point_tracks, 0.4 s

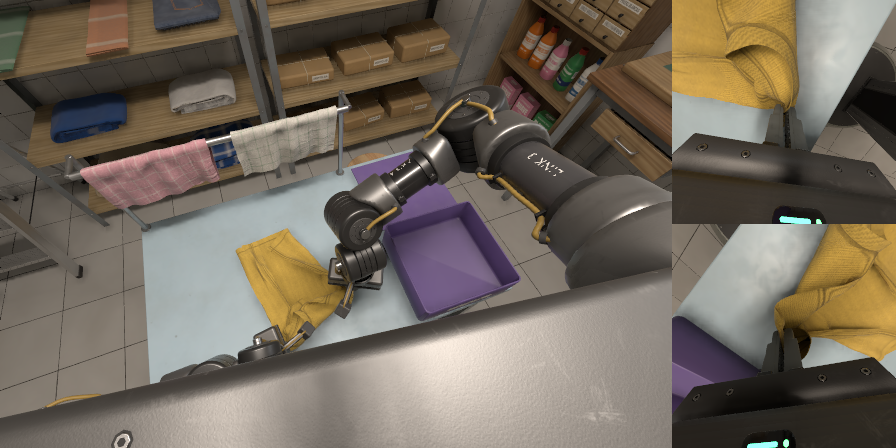R 38 146 728, -2 43 90, -99 -11 3, 3. L -122 292 715, 1 25 97, 44 87 -23, 5. Base. Head -12 60. Camera 787, 0 -50 -87
0: (355.2, 269.8, 0.620)
1: (356.0, 285.0, 0.728)
2: (346.2, 283.8, 0.728)
10: (272.5, 356.9, 0.599)
11: (285.2, 353.0, 0.713)
12: (280.9, 342.8, 0.718)
base: (0.000, 0.000, 0.000)
head: (-0.209, 1.047)

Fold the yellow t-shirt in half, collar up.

0: (364.4, 274.3, 0.641)
1: (363.4, 288.8, 0.749)
2: (354.8, 288.8, 0.748)
10: (272.6, 356.8, 0.601)
11: (284.8, 352.2, 0.715)
12: (281.5, 344.0, 0.720)
head: (-0.212, 1.046)
